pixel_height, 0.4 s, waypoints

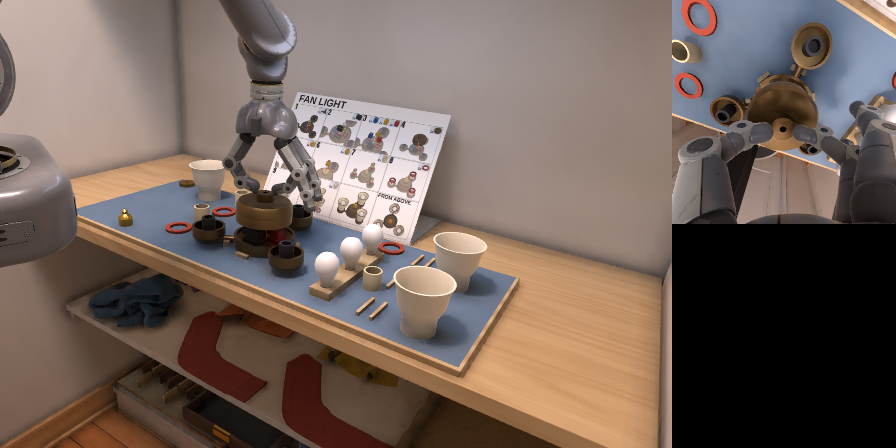R -116 311 911, 0 100 0, 98 0 -19, 23, tips 0 -25 158, 30 94 176, 0 21 160, -30 95 177. Base. Camera 440, 2 38 93, 100 -6 0

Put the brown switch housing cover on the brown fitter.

R265193125498500496486t500510495i500500500m500486493r500500500 B500500500
